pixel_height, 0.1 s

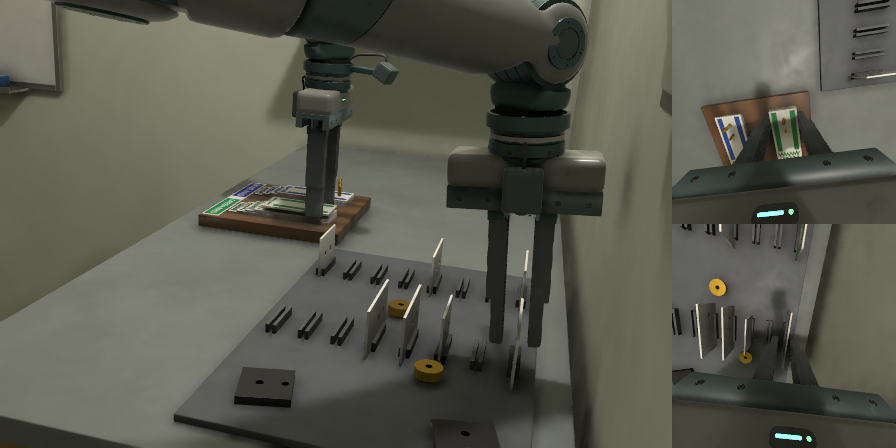R 184 288 622, 7 100 -2, 96 -8 -27, 22. L -5 293 1027, -1 100 0, -26 0 -97, 50. Base. Camera 338, 2 30 95, 100 -6 0

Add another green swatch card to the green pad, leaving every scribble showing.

R514328050500500500478 L319203043500500499513 B500500500
